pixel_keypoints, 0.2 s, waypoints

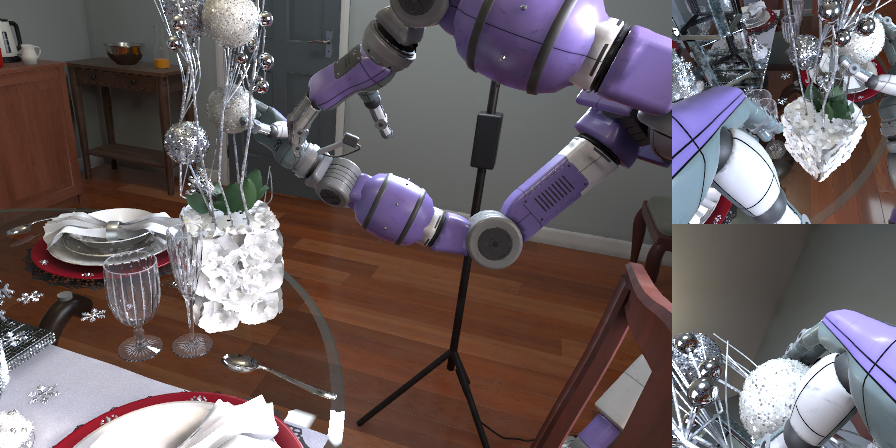R -165 -193 900, -67 -21 -71, -46 -63 62, 75, tips 15 2 124, 21 92 126, 4 92 125, -12 88 122. L 9 -121 735, 7 65 75, 100 -9 -2, 96, tips 15 12 123, 21 -106 124, 4 -106 125, -13 -107 122. Camera 541, 4 -92 -40

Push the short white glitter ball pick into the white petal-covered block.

R452363498408345504392310493t498520499i500495500m501488499r500499500 L499250500
